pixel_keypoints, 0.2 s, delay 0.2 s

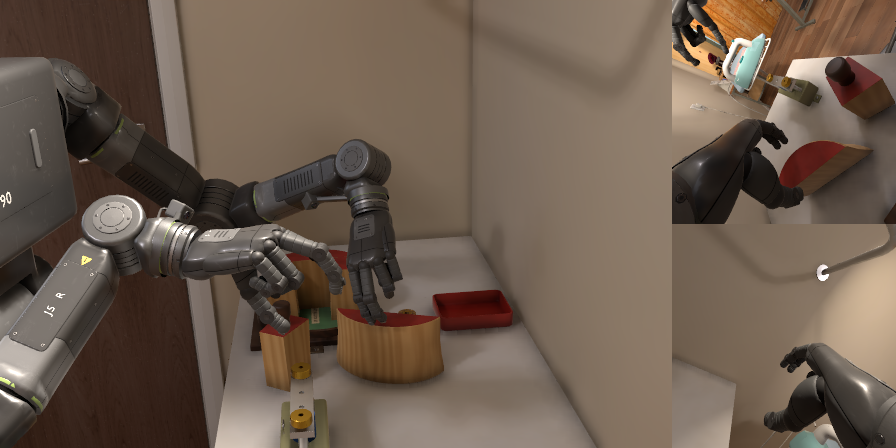R -33 87 843, 67 72 14, 72 -59 -37, 70, tips 15 4 125, 23 89 126, 6 89 125, -10 40 66, -22 39 59. L 71 122 1167, 36 90 25, 29 -36 89, 67, tips 15 -6 124, 24 -88 125, 6 -87 125, -10 -40 66, -22 -39 59. Base. Camera 653, -6 -94 -35

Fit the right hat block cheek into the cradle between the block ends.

R396499500441649501500579499t500500500i500500500m500500500r500500500l500500500 L518537510551621507539658511t500500500i500501500m500500500r500500500l501500500 B500500500
